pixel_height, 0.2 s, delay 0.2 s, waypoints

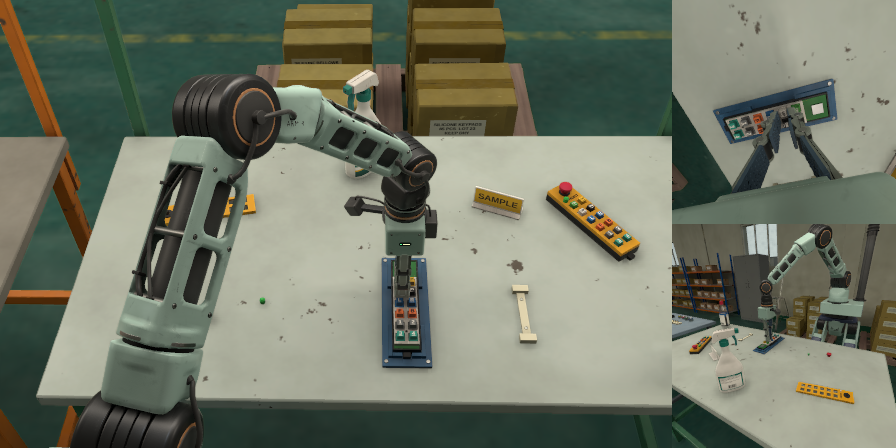R 81 1028 815, 1 100 -1, 3 1 100, 15. Base. Camera 1085, -2 73 68, 100 3 0

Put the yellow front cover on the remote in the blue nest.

R400275072499500501500 B500500500
